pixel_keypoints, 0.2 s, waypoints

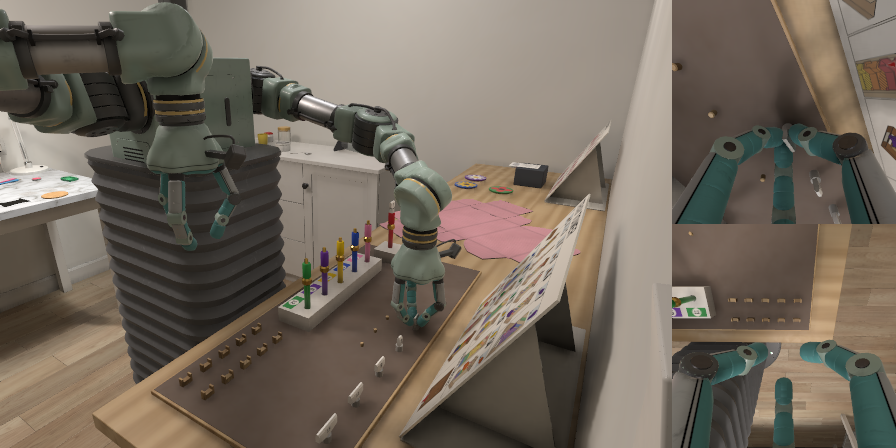R -193 12 584, 1 94 35, -89 17 -43, 36, tips 0 -26 146, 22 13 146, -23 13 146. L 146 174 789, 1 94 35, 87 17 -46, 4, tips 0 14 147, 6 -5 146, -8 -5 146. Base. Camera 1274, 0 -94 -35

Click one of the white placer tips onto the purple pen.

R349382500383506502338517498t500499500i500500500m500500500 L580537492585628491569622494t500481489i481513485m518511486
